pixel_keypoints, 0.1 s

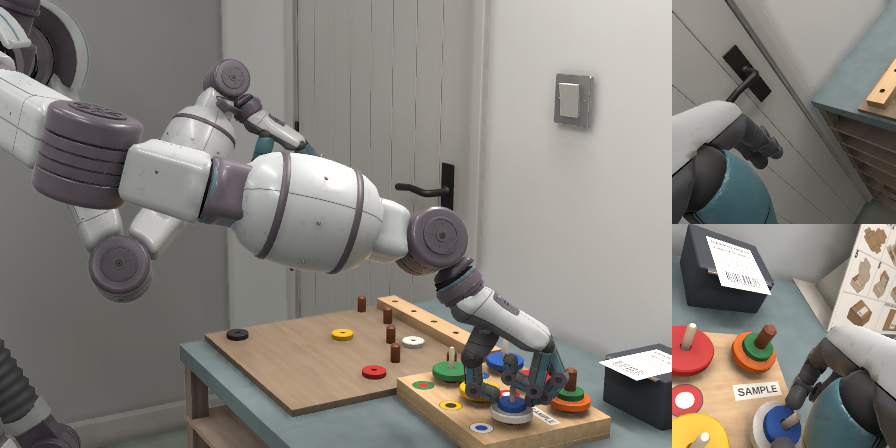R 236 243 1251, -1 98 21, 96 7 -27, 17, tips 24 32 134, 26 84 135, 9 55 79. L -109 -73 1958, 0 97 22, -100 1 -2, 119, tips 21 13 152, 30 -130 154, 6 -130 154. Base. Camera 571, 0 -97 -22

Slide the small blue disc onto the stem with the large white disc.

R678641500658766501690772500t500499500i500501500m500499500 L446362500
